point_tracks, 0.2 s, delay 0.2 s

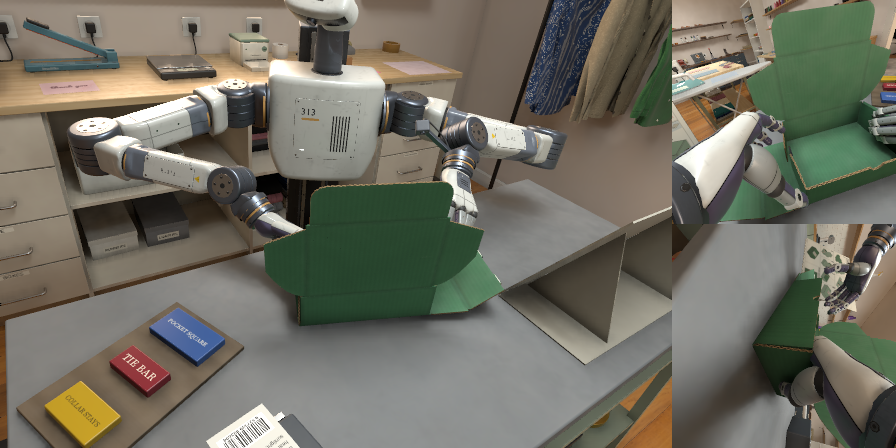R -73 113 802, 9 98 -20, 99 -6 13, 3, tips 6 40 122, 21 58 124, 4 59 124, -12 60 121, -27 60 109. L 170 23 828, -50 84 23, -21 -37 90, 96, tips 15 13 122, 21 -97 125, 4 -112 122, -12 -89 122, -27 -84 110. Base. Camera 562, 10 -84 -54
0: (290.6, 221.0, 0.826)
1: (288.8, 285.6, 0.800)
2: (301.7, 284.5, 0.803)
3: (0.006, 0.040, 0.122)
4: (0.021, 0.058, 0.124)
5: (0.004, 0.059, 0.124)
6: (-0.012, 0.060, 0.121)
7: (-0.027, 0.060, 0.109)
10: (460.8, 180.6, 0.800)
11: (413.6, 223.6, 0.880)
12: (437.7, 248.2, 0.775)
13: (0.015, 0.013, 0.122)
14: (0.021, -0.097, 0.125)
15: (0.004, -0.112, 0.122)
16: (-0.012, -0.089, 0.122)
17: (-0.027, -0.084, 0.110)
base: (0.000, 0.000, 0.000)

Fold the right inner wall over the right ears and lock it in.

0: (289.8, 226.6, 0.829)
1: (289.1, 291.0, 0.804)
2: (299.9, 290.0, 0.807)
3: (0.019, 0.072, 0.106)
4: (0.020, 0.042, 0.118)
5: (0.004, 0.052, 0.121)
6: (-0.012, 0.056, 0.120)
10: (472.4, 174.8, 0.786)
11: (435.8, 222.6, 0.877)
12: (445.6, 242.9, 0.768)
13: (0.015, 0.010, 0.122)
14: (0.021, -0.081, 0.125)
15: (0.004, -0.110, 0.123)
16: (-0.012, -0.088, 0.122)
17: (-0.028, -0.089, 0.108)
